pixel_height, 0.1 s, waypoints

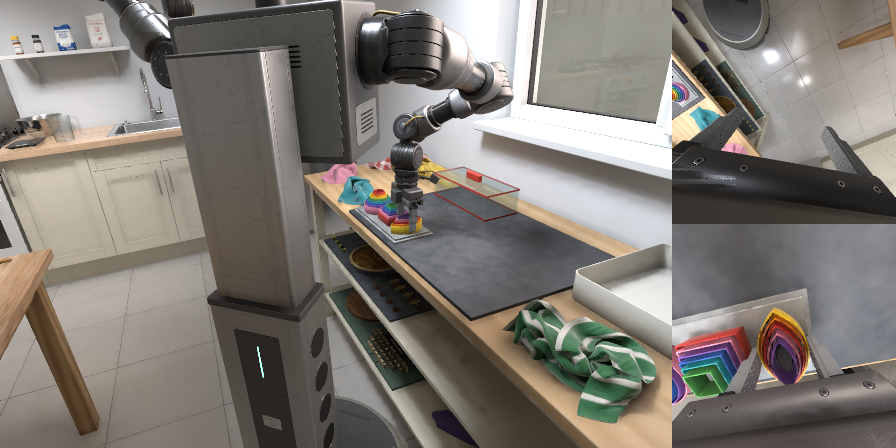R 173 539 1184, -1 100 -1, 35 -1 -94, 61. L -456 90 1394, 0 100 0, -92 0 39, 110. Base. Camera 589, -3 40 91, 100 8 0

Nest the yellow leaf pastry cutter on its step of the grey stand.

R406222050500500500510 L191078499 B501500501
